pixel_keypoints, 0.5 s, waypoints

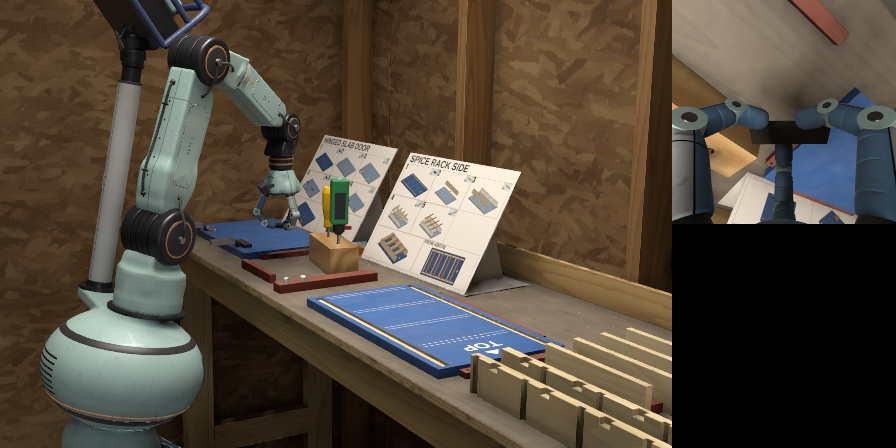R -134 12 2304, 0 98 20, -56 -17 81, 29, tips 0 -24 131, 19 9 131, -20 11 132. Base. Camera 548, 0 -98 -19

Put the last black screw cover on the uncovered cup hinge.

R445434501448507503441504498t500502499i497500499m505497498 B509549500
